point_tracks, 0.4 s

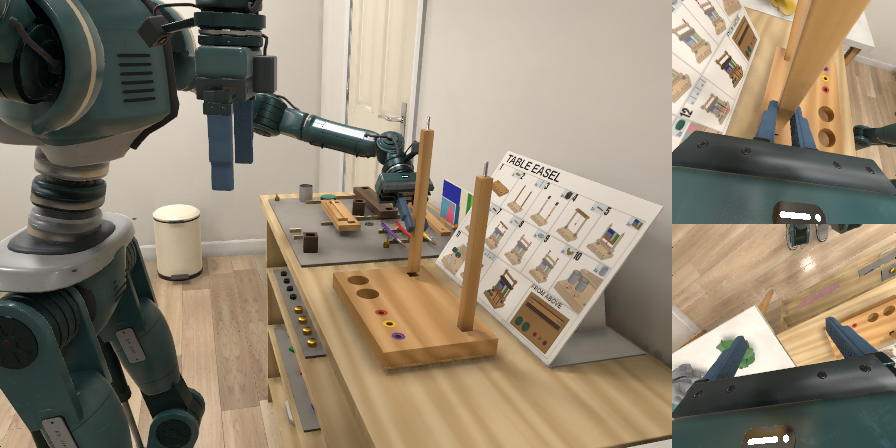R -110 -64 568, -4 94 33, 1 -33 94, 110. L 162 1 1056, 20 81 -55, -96 5 -27, 19. Base. Camera 483, 4 -94 -33
0: (230.1, 46.1, 0.529)
1: (220.7, 178.2, 0.507)
2: (243.6, 151.2, 0.630)
10: (399.8, 178.0, 1.122)
11: (406.6, 224.2, 1.050)
12: (424.6, 223.2, 1.061)
base: (0.000, 0.000, 0.000)

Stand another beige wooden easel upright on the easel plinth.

0: (229.9, 46.1, 0.529)
1: (220.5, 178.2, 0.507)
2: (243.5, 151.2, 0.630)
10: (399.4, 179.8, 1.123)
11: (410.8, 225.6, 1.054)
12: (420.0, 225.0, 1.059)
